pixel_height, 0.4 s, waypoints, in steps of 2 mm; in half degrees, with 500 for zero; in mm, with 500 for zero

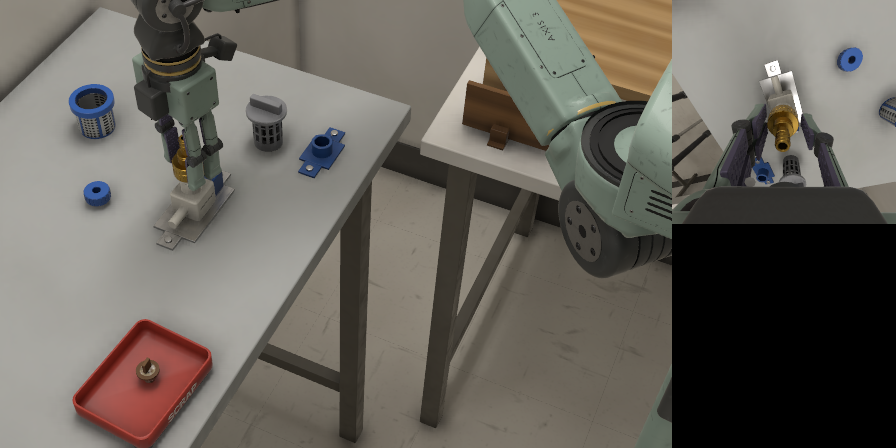R -178 882 892, 0 100 0, -74 0 68, 44. Camera 1820, 0 75 67, 100 0 0

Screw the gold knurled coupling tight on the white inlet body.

R187159469500431500500
